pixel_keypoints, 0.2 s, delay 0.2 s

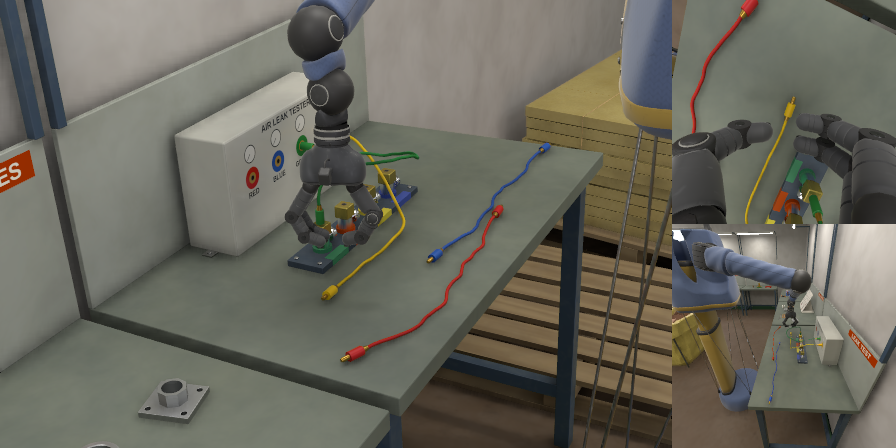R -2 33 1638, 3 94 33, -97 -5 22, 25, tips 0 -25 158, 15 23 160, -15 23 160. Base. Camera 852, -7 -90 -44

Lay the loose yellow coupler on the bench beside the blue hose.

R487466501505560511480557511t500500500i500500500m500501500 B500500500
